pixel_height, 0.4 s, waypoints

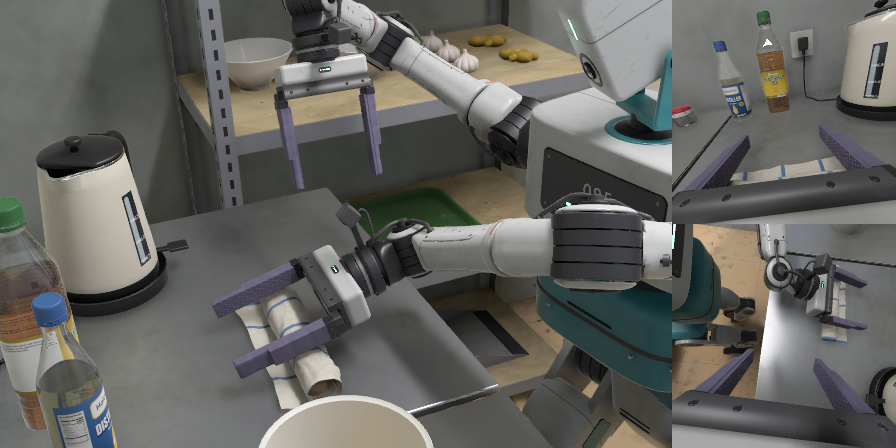R -24 510 1095, 11 94 -32, -95 0 -32, 110. L -162 613 847, -91 26 -31, -32 0 95, 126. Base. Camera 651, -2 48 88, 100 5 0

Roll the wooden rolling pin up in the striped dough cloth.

L275318047500500500500
